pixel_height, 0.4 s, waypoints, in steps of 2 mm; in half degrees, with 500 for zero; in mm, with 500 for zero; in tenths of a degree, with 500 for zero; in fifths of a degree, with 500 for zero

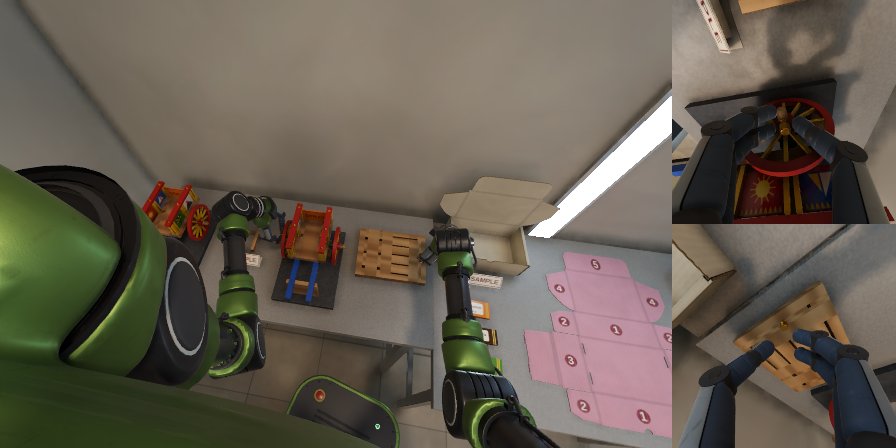R 289 868 446, -15 98 14, -62 1 -79, 20, tips 0 -19 146, 12 18 146, -12 18 147. L -185 856 512, 24 97 -4, 41 -6 91, 17, tips 0 18 146, 12 -16 146, -12 -16 147. Base. Head 25 57. Camera 1786, 0 84 54, 100 0 0

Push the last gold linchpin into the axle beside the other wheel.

R423259431501500500501t500500499i500500500m500500500 L278232465500500500501i500500500m500500500 B500500500
